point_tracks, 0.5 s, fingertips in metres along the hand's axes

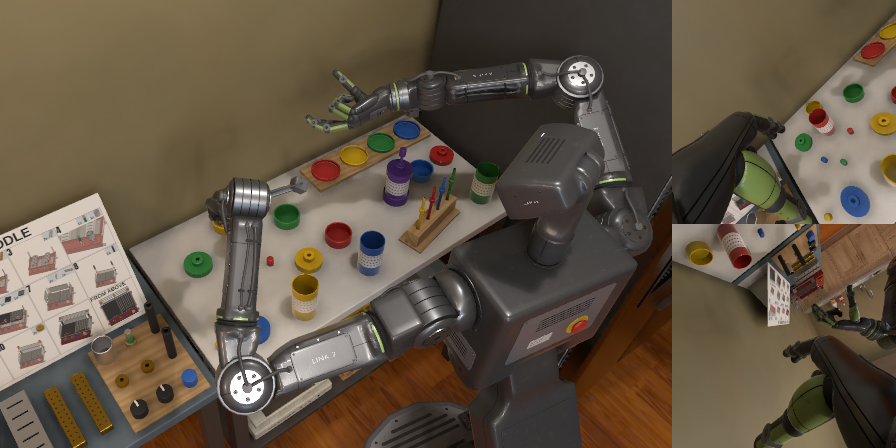R -23 -268 1414, -88 -44 16, -46 87 -17, 96, tips 15 -12 123, 24 105 124, 6 106 125, -10 40 66, -21 39 59. L -185 11 1293, -5 66 75, 44 69 -57, 96, tips 15 12 123, 24 -105 124, 6 -106 125, -10 -40 66, -22 -39 60. Base. Camera 2148, 5 -66 -75
0: (374.5, 120.0, 1.396)
1: (336.6, 73.6, 1.424)
2: (311.1, 119.5, 1.405)
3 thumb: (0.015, -0.012, 0.123)
4 index: (0.024, 0.105, 0.124)
5 middle: (0.006, 0.106, 0.125)
6 ring: (-0.010, 0.040, 0.066)
7 little: (-0.021, 0.039, 0.059)
10: (235.5, 185.2, 1.203)
11: (250.4, 249.8, 1.260)
12: (229.0, 208.2, 1.327)
13 thumb: (0.015, 0.012, 0.123)
14 index: (0.024, -0.105, 0.124)
15 middle: (0.006, -0.106, 0.125)
16 ring: (-0.010, -0.040, 0.066)
17 little: (-0.022, -0.039, 0.060)
base: (0.000, 0.000, 0.000)

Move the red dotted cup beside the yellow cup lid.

0: (367.7, 92.6, 1.449)
1: (366.5, 94.1, 1.580)
2: (321.5, 91.9, 1.532)
5 middle: (0.005, 0.106, 0.125)
10: (235.6, 185.2, 1.203)
11: (250.5, 249.9, 1.260)
12: (229.1, 208.3, 1.327)
14 index: (0.024, -0.106, 0.124)
15 middle: (0.005, -0.106, 0.125)
17 little: (-0.021, -0.039, 0.060)
